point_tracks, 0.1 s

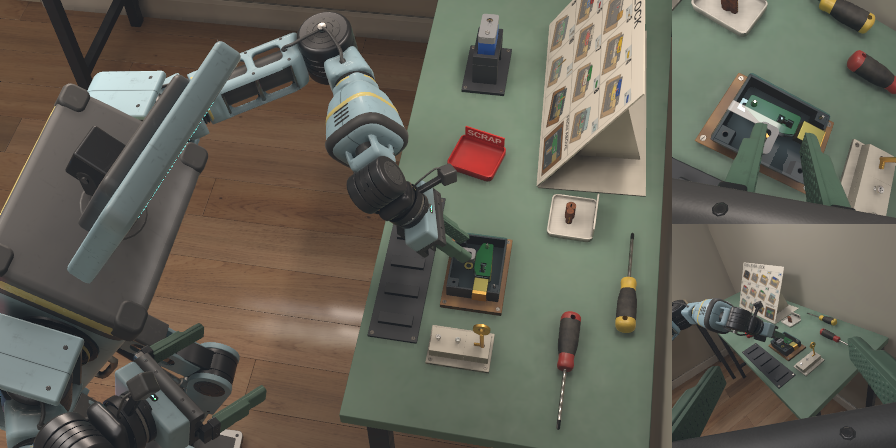R -135 170 1254, 73 -40 56, 67 56 -48, 110. L 208 36 1713, 70 46 55, 2 75 -66, 31. Base. Camera 2355, -9 -58 -81
0: (141.0, 413.1, 1.187)
1: (190.9, 330.7, 1.285)
2: (257.7, 398.3, 1.223)
10: (412.9, 210.7, 1.648)
11: (462.0, 256.8, 1.696)
12: (459.0, 233.1, 1.730)
base: (0.000, 0.000, 0.000)

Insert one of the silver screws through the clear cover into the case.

0: (141.1, 413.5, 1.187)
1: (191.0, 331.1, 1.285)
2: (257.8, 398.6, 1.223)
10: (415.8, 223.0, 1.607)
11: (460.4, 264.0, 1.674)
12: (451.1, 247.4, 1.702)
